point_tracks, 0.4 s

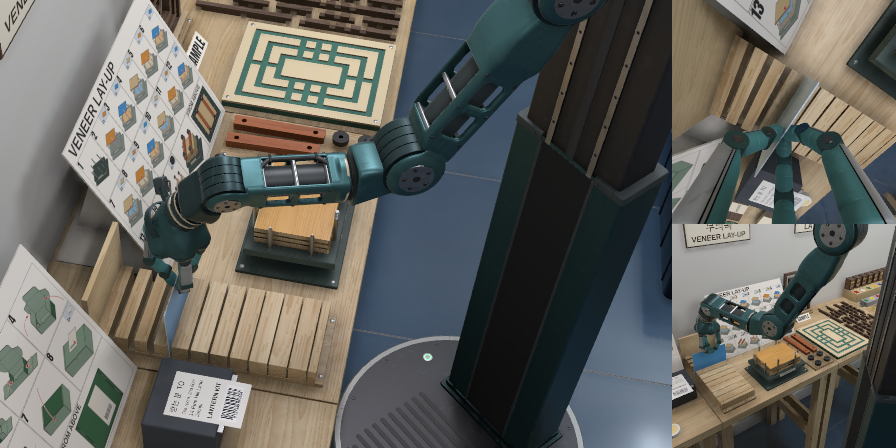R -241 85 1724, -7 66 75, 98 17 -6, 0, tips 0 -9 153, 6 3 151, -6 3 151. Base. Camera 1487, 7 -66 -75
0: (175.8, 227.1, 1.634)
1: (172.0, 277.1, 1.724)
2: (184.7, 279.4, 1.723)
3: (0.000, -0.009, 0.153)
4: (0.006, 0.003, 0.151)
5: (-0.006, 0.003, 0.151)
base: (0.000, 0.000, 0.000)

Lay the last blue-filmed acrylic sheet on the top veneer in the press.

0: (175.4, 218.3, 1.619)
1: (163.0, 267.6, 1.710)
2: (193.0, 273.0, 1.708)
3: (0.000, 0.017, 0.136)
4: (-0.021, -0.012, 0.128)
5: (0.021, -0.013, 0.128)
